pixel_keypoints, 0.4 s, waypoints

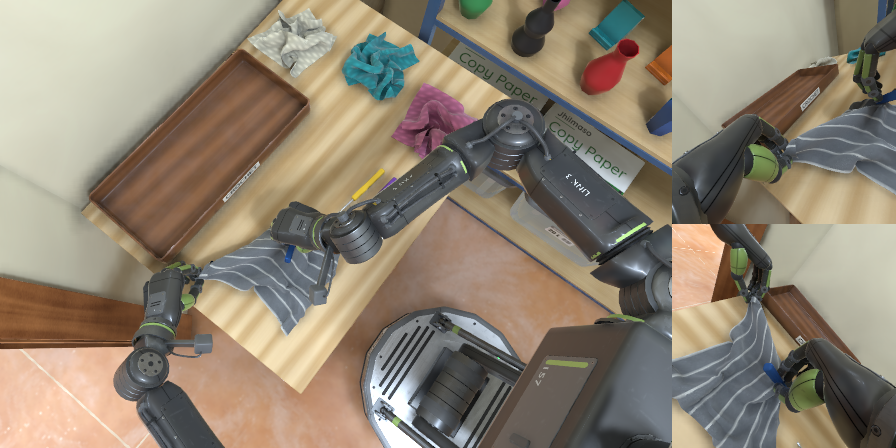R -81 35 883, -4 22 98, -92 -38 4, 8, tips 17 37 123, 21 60 125, 4 60 124, -13 56 121, -28 58 110. L -266 109 884, 23 -8 97, 27 96 2, 0, tips 16 -44 122, 21 -57 125, 4 -54 124, -12 -52 122, -27 -54 109. Base. Camera 933, 1 -25 -97

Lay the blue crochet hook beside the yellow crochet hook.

R460501494467524495457521493t501503499i500496499m500500500r500500500l500500500 L325603500364590500361575500t501492497i499506497m500501499r500499500l500500500 B500499500
